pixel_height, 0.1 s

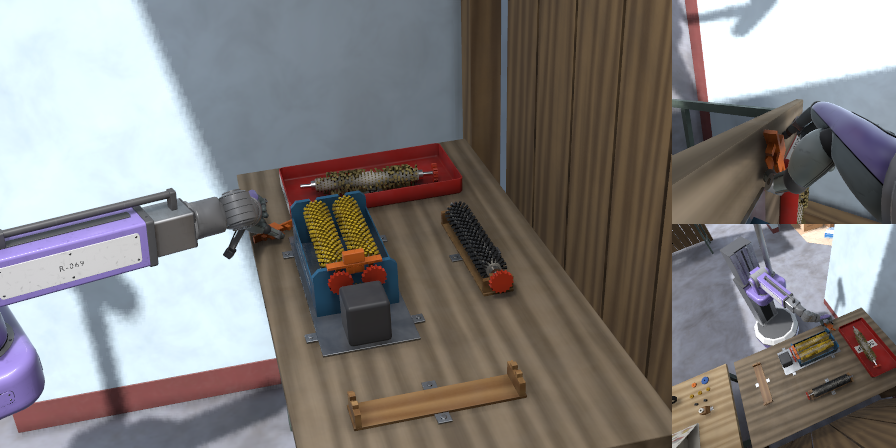R -231 1027 1774, 56 69 45, -61 -3 79, 30, tips 15 11 122, 15 79 123, 7 33 74, -8 29 70, -17 31 60. Base. Camera 1042, -4 50 86, 100 8 0

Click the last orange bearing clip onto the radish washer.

R268227015500500500513t500493500i500510499m500502509r499501502l500500506 B500500500
